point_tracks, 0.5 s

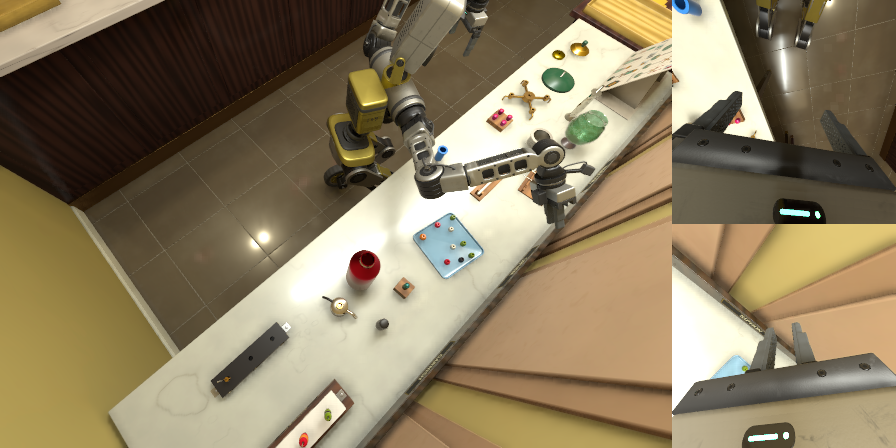R 615 -7 880, 38 83 41, 7 42 -91, 23. L 447 -660 1132, -3 38 92, -29 -89 35, 110. Base. Camera 1905, 4 -38 -92
0: (550.0, 183.0, 0.831)
1: (549.0, 217.5, 0.900)
2: (559.9, 223.8, 0.861)
10: (473.4, 6.2, 1.021)
11: (451.2, 28.0, 1.155)
12: (466.5, 52.6, 1.109)
base: (0.000, 0.000, 0.000)

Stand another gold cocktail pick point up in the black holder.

0: (554.6, 172.2, 0.892)
1: (548.7, 203.9, 0.971)
2: (565.6, 205.1, 0.939)
10: (473.5, 6.2, 1.022)
11: (451.3, 28.0, 1.156)
12: (466.6, 52.6, 1.109)
